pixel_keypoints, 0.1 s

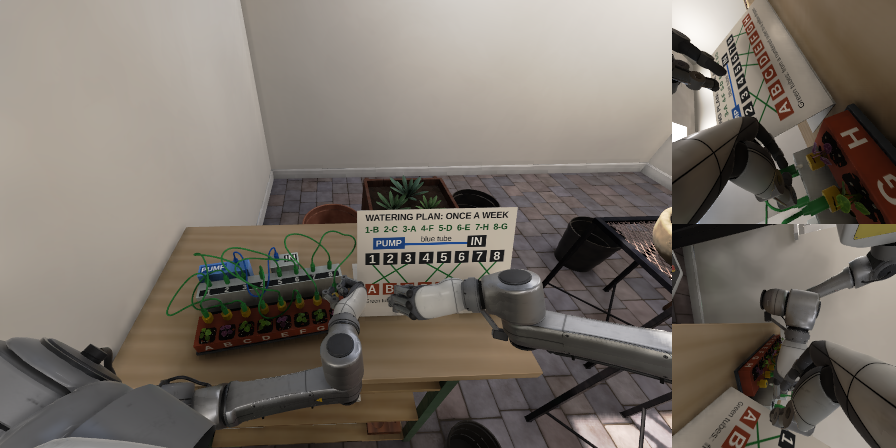R 150 171 638, -38 6 92, -91 17 -39, 15, tips 15 29 135, 16 73 136, 7 47 80, -11 44 71. L -5 162 720, -53 -27 80, -82 40 -41, 0, tips 18 -39 122, 20 -61 123, 7 -49 67, -11 -47 59. Base. Head 24 42. Camera 715, 0 -74 -67

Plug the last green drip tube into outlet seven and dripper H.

R600626500570604502556612498t500499499i500500500m500500500r500500500 L525632505494595502500590501t503487494i502510495m500500500r500500500 B500500500 E500500
